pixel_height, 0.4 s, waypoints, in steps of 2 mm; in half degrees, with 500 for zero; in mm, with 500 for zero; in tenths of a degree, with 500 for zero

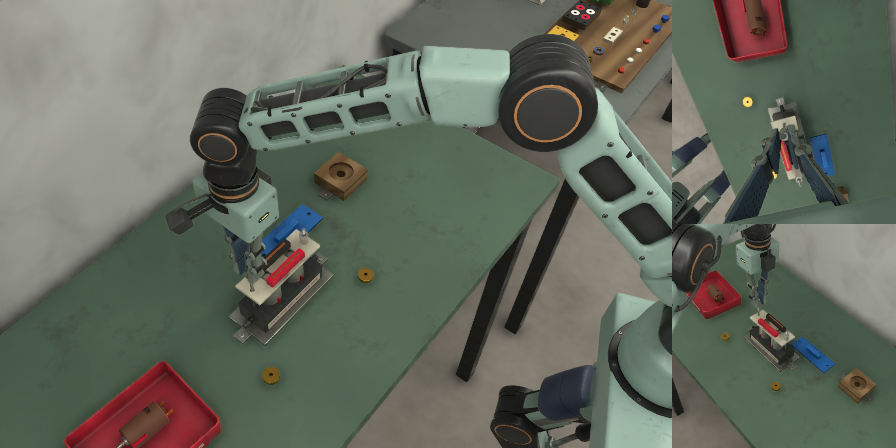R -125 817 562, 0 100 0, -78 0 63, 13. Base. Camera 1841, 0 79 62, 100 -1 0

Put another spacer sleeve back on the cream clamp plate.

R248269506500500500494 B500500500
